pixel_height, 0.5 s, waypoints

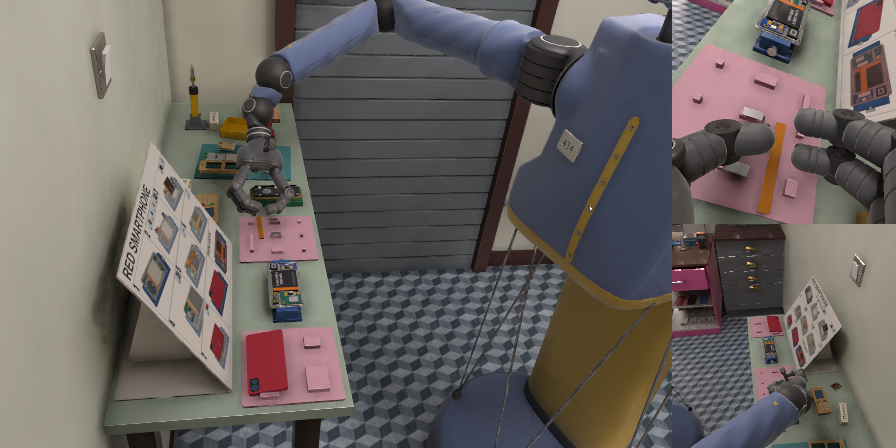R -120 746 1123, 12 60 -79, -92 -23 -31, 13, tips 0 -19 159, 15 17 160, -15 17 160. Camera 800, 4 56 83, 100 -7 0

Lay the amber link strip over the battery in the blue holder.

R260210052543459516501t500501500i500499500m500500500
